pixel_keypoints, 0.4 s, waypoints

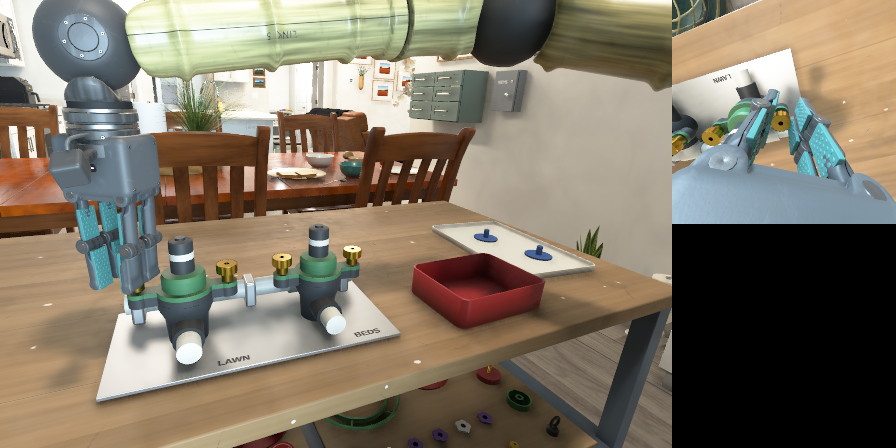R -238 49 425, -4 95 31, -98 -9 16, 25. Camera 1105, 4 -95 -31

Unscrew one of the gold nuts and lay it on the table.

R284404504328554548270570458
